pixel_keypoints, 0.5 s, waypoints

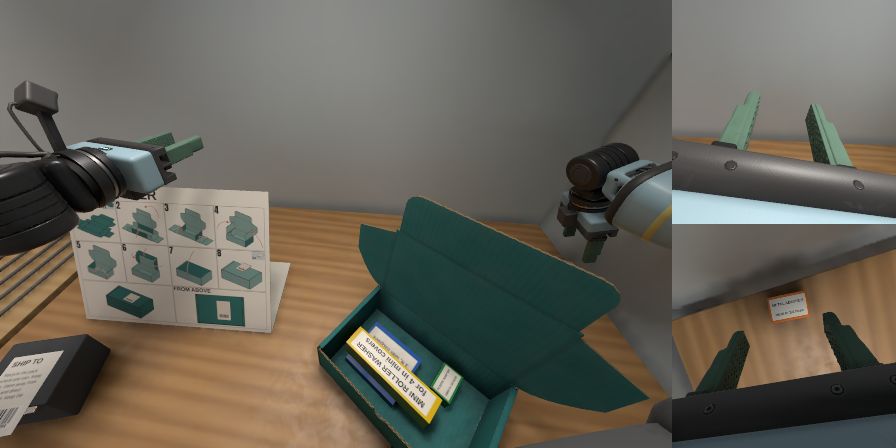R 570 47 571, 37 74 56, -18 65 -74, 75. L -254 -134 396, 28 -57 77, 96 19 -21, 47. Base. Head -8 42. Camera 1327, 0 -74 -67

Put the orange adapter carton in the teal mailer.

R753485535733520528755563532 L270420500361380500328373500 B500500500 E499500
